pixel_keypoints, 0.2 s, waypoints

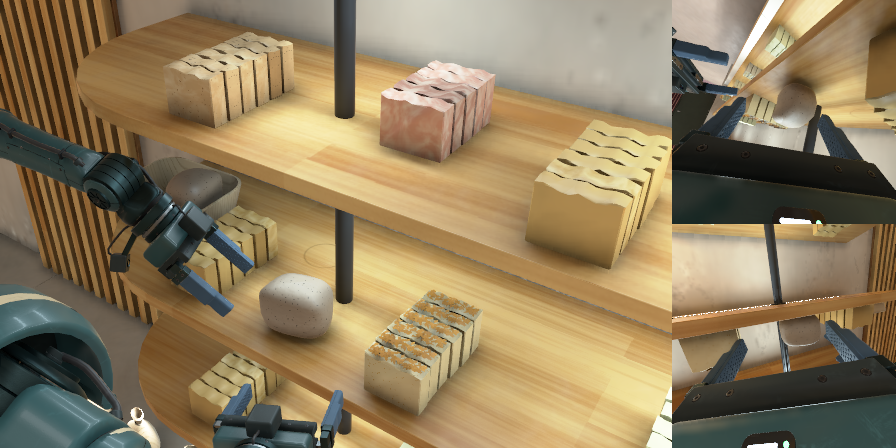R -57 220 908, 23 -35 91, -97 -2 24, 110. L -141 82 993, 72 66 22, 14 -45 88, 101. Camera 1653, 0 -84 -54

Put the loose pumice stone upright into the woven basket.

R423849500 L336503502412555501390625502
